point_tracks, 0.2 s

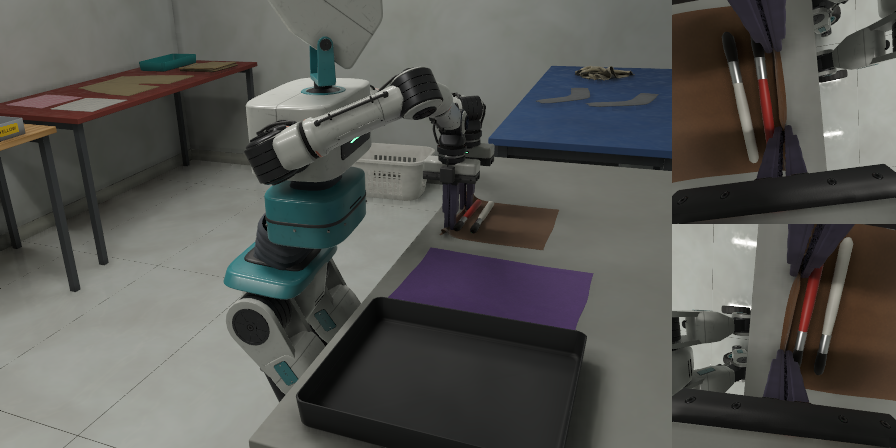R 284 -1 1680, 5 92 39, 91 12 -40, 2. L 347 -51 1797, 5 93 37, -91 -12 40, 5. Base. Camera 661, -4 -92 -38
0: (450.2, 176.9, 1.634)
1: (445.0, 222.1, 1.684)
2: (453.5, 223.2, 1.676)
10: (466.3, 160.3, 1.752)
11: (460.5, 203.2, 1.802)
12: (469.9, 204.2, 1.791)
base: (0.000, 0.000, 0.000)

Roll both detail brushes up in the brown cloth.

0: (450.7, 176.7, 1.632)
1: (445.7, 222.0, 1.682)
2: (453.5, 223.0, 1.674)
10: (466.8, 159.8, 1.751)
11: (461.0, 202.6, 1.801)
12: (470.2, 203.6, 1.791)
